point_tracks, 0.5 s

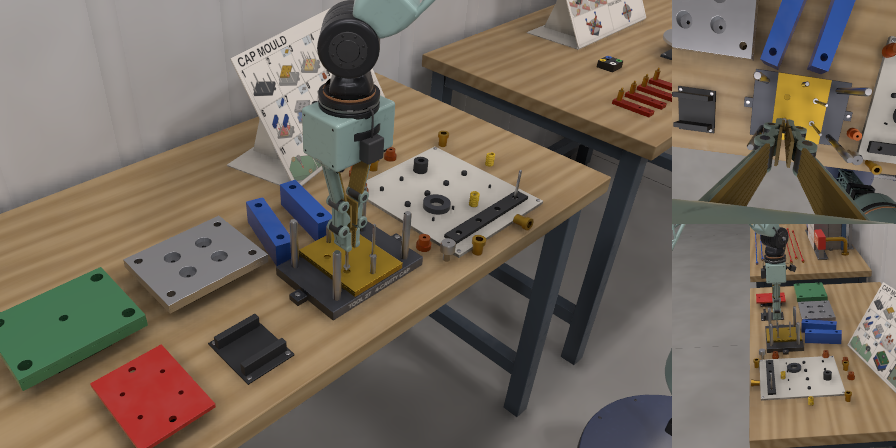R 19 18 1109, 0 80 59, 75 -39 54, 4. Camera 780, 0 -80 -60
0: (347.0, 173.0, 1.038)
1: (340.8, 236.7, 1.103)
2: (351.5, 230.9, 1.116)

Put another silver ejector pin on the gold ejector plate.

0: (347.4, 175.8, 1.041)
1: (342.0, 238.7, 1.107)
2: (350.8, 233.9, 1.118)
